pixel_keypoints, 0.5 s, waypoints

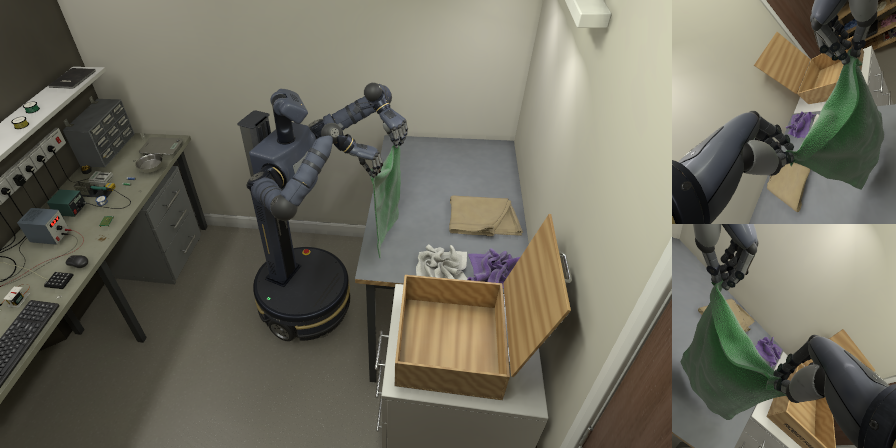R 139 -196 1854, 27 79 55, 96 -20 -19, 1, tips 14 37 125, 22 52 126, 8 55 127, -13 47 121, -27 49 110. L 240 -322 1985, 28 79 55, -50 -37 78, 0, tips 16 -42 124, 23 -57 126, 3 -52 126, -13 -47 122, -28 -49 110. Base. Camera 1517, -7 -74 -67

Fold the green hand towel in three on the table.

R528378500534420499538420501t506540478i496475487m497486492r500500500l500500500 L552338500t505462478i496522490m502514493r500499500l500500500 B500500500
